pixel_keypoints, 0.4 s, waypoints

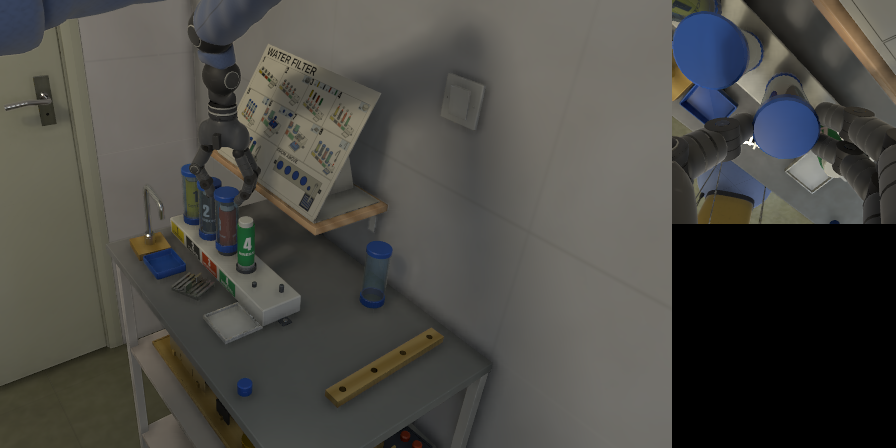R -249 -74 1282, -7 86 51, 98 15 -11, 48, tips 0 -35 176, 15 35 178, -15 35 178. Base. Camera 814, 8 -86 -51

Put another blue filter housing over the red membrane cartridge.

R388380503379450503400457501t500519495i500484496m500483496 B500500500
